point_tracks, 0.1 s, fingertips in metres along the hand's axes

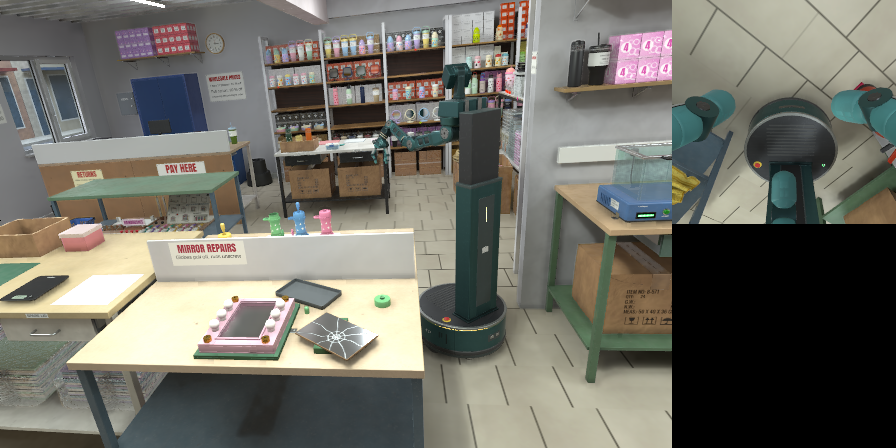R 317 -431 2881, 9 94 34, 100 -9 -2, 70, tips 0 -44 152, 37 22 152, -37 22 153. Base. Camera 827, -9 -93 -35
0: (380.5, 142.4, 2.840)
1: (374.8, 160.5, 2.882)
2: (388.0, 159.3, 2.880)
3 thumb: (0.000, -0.044, 0.152)
4 index: (0.037, 0.022, 0.152)
5 middle: (-0.037, 0.022, 0.153)
base: (0.000, 0.000, 0.000)

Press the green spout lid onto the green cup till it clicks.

0: (380.3, 142.4, 2.839)
1: (374.6, 160.6, 2.882)
2: (387.8, 159.4, 2.880)
4 index: (0.038, 0.021, 0.152)
5 middle: (-0.038, 0.022, 0.153)
base: (-0.035, 0.002, -0.107)
